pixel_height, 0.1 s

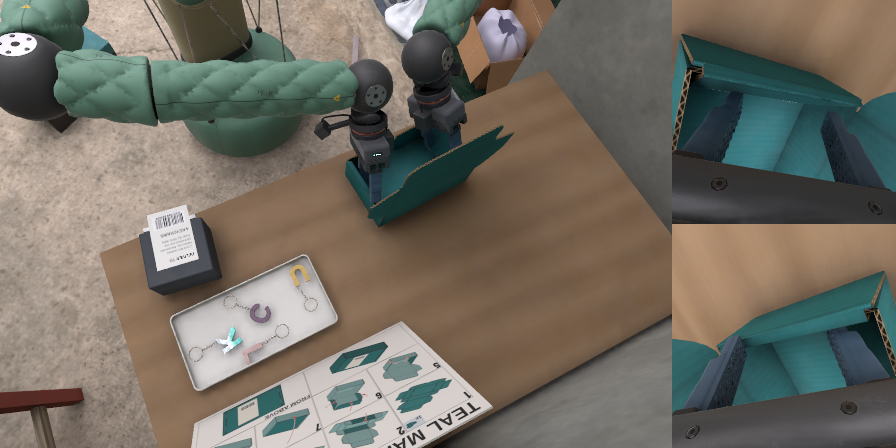R 87 790 361, 9 87 -49, -21 50 84, 67. L 243 789 448, 33 87 -37, 55 -50 -67, 66. Base. Camera 849, 2 94 33, 100 -2 0

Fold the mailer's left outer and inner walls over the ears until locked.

R368187048503500501499 L445143071490487512500 B500500500
